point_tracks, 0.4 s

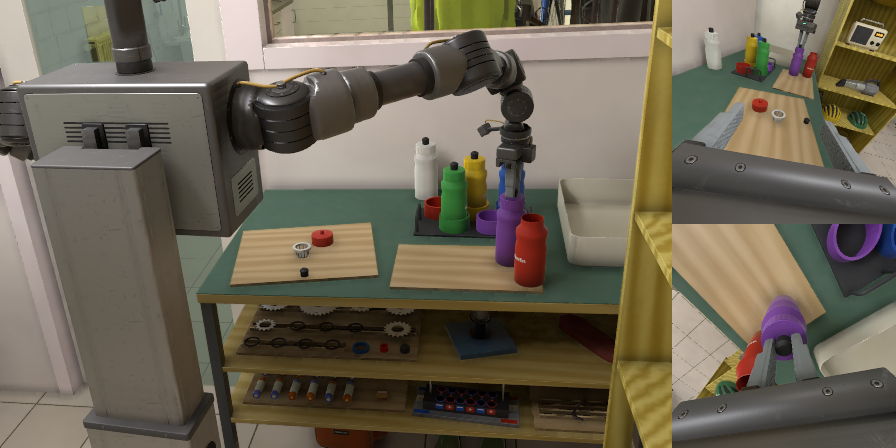R 415 -80 1639, 6 91 42, 55 -38 75, 20. L -337 -87 1767, 99 12 0, -6 42 -91, 96. Base. Camera 830, -7 -91 -41
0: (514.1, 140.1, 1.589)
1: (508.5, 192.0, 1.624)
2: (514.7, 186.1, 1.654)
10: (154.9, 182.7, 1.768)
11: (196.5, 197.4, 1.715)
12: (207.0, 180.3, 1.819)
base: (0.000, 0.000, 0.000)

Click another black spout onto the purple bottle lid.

0: (513.4, 140.0, 1.588)
1: (509.7, 190.5, 1.631)
2: (512.8, 187.5, 1.646)
10: (154.3, 182.8, 1.767)
11: (195.9, 197.4, 1.714)
12: (206.4, 180.2, 1.819)
